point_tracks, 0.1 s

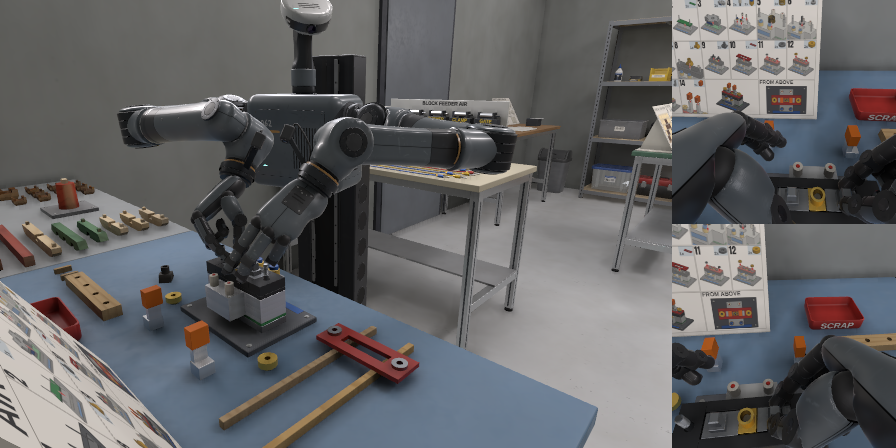R -180 49 727, 36 92 -13, -90 31 -31, 0, tips 17 34 123, 24 53 125, 6 45 63, -14 43 56. L -124 46 675, -44 71 55, 38 -40 83, 96, tips 17 12 122, 29 -105 124, 6 -101 125, -13 -40 67. Base. Camera 375, 0 -95 -30
0: (205.3, 187.3, 0.742)
1: (234.1, 250.1, 0.730)
2: (222.5, 254.1, 0.724)
3: (0.017, 0.034, 0.123)
4: (0.024, 0.053, 0.125)
5: (0.006, 0.045, 0.063)
6: (-0.014, 0.043, 0.056)
10: (284.7, 195.2, 0.610)
11: (274.3, 236.5, 0.723)
12: (234.8, 270.7, 0.627)
13: (0.017, 0.012, 0.122)
14: (0.029, -0.105, 0.124)
15: (0.006, -0.101, 0.125)
16: (-0.013, -0.040, 0.067)
base: (0.000, 0.000, 0.000)

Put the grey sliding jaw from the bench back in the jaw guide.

0: (205.1, 187.6, 0.742)
1: (233.8, 250.5, 0.730)
2: (222.2, 254.4, 0.724)
3: (0.023, 0.051, 0.117)
4: (0.023, 0.036, 0.117)
5: (0.006, 0.045, 0.064)
6: (-0.013, 0.043, 0.056)
10: (284.6, 195.3, 0.610)
11: (274.1, 236.6, 0.723)
12: (234.7, 270.8, 0.627)
13: (0.017, 0.013, 0.122)
14: (0.029, -0.106, 0.124)
15: (0.006, -0.107, 0.124)
